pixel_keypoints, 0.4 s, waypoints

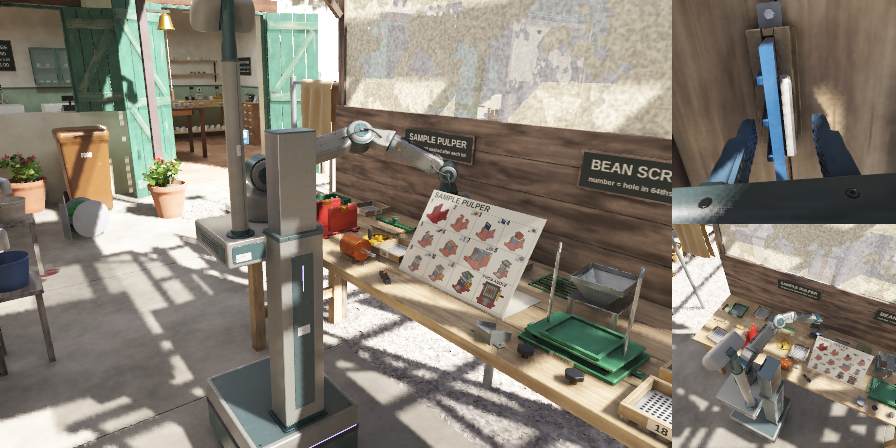R 431 18 1796, 8 93 37, -81 28 -51, 45. Base. Camera 652, 0 -95 -31

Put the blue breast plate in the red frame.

R610461500612504494608507506 B500500500
